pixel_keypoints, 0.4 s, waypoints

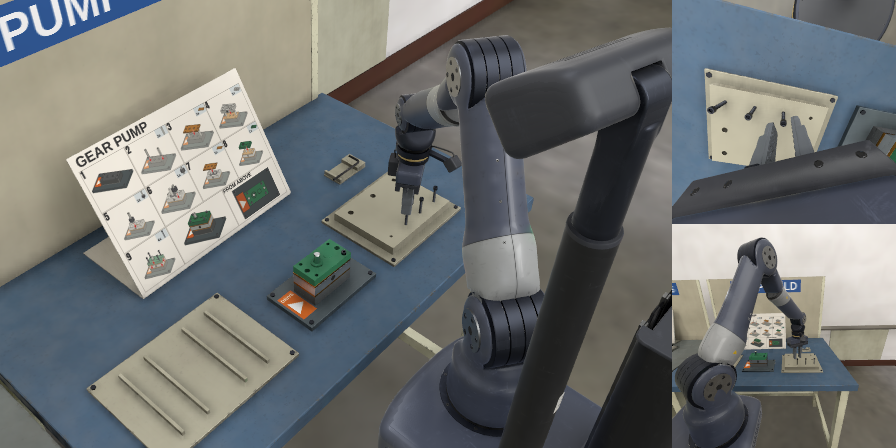R 148 -41 1526, -2 74 67, -22 65 -73, 23. Base. Camera 1081, 2 -74 -67

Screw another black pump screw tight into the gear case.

R575405505572464505569484505 B500500500
